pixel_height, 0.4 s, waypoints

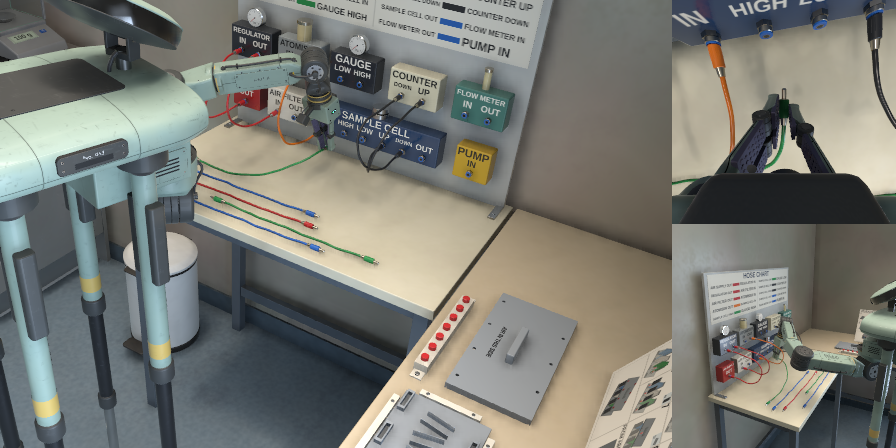R 45 874 1750, 20 96 21, 76 -2 -65, 11. Base. Camera 984, 4 54 84, 100 -8 0

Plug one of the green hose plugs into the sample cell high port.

R332135117501481502489 B500500500
